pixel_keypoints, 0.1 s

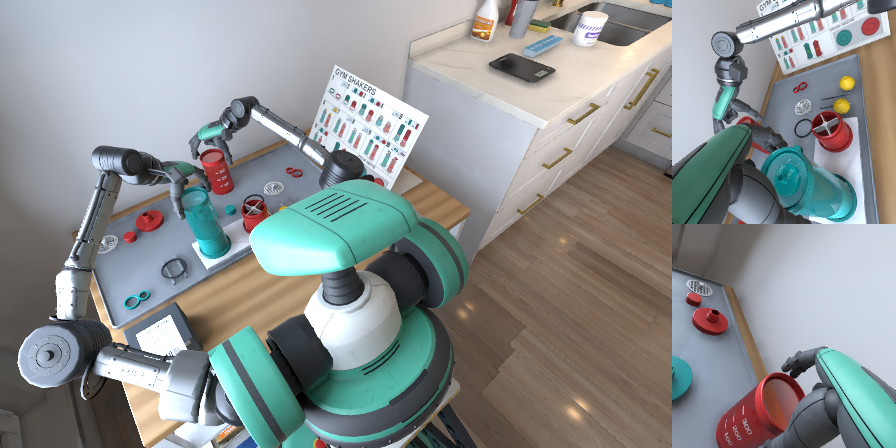R -381 -205 1056, -17 63 76, -98 -20 -4, 90, tips 15 -6 124, 24 100 125, 7 99 125, -10 40 66, -21 39 59. L -346 -58 829, 2 66 75, -31 72 -62, 85, tips 15 3 124, 24 -97 125, 6 -97 125, -10 -40 64, -22 -39 57. Base. Camera 786, -2 -66 -75

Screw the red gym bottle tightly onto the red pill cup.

R372351501393406501361396501t500500500m500500500r500500500l500500500 L339403501355488496362439506t500500500i500500500m500500500r500500501l501500502 B500500500
